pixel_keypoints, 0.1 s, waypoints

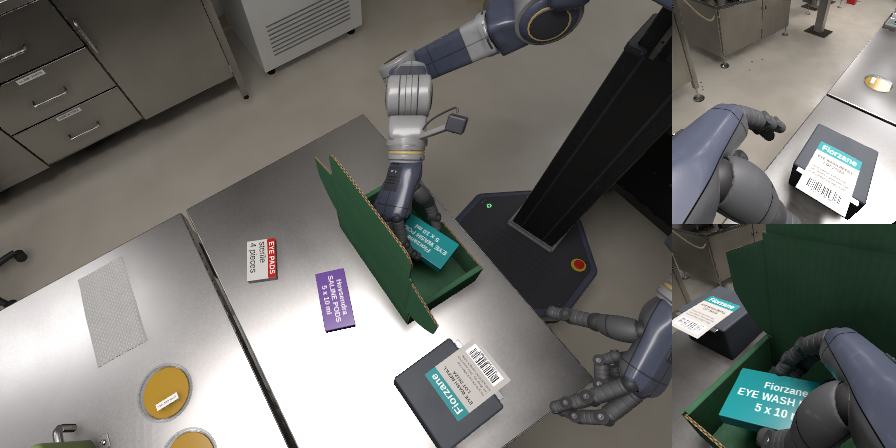R 149 27 664, 50 74 46, -69 66 -31, 51, tips 15 12 124, 24 78 125, 7 78 125, -10 43 56, -22 42 51. L 285 171 494, -58 27 77, 16 -89 43, 96, tips 15 12 123, 24 -105 124, 6 -106 125, -10 -40 66, -22 -39 59. Base. Camera 1617, -11 -45 -89

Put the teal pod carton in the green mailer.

R558460572593525559573553570t502517498i499492499m500491498r500500500l501499500 L838697502t500500500i499500500m499500500r500500500l501500501
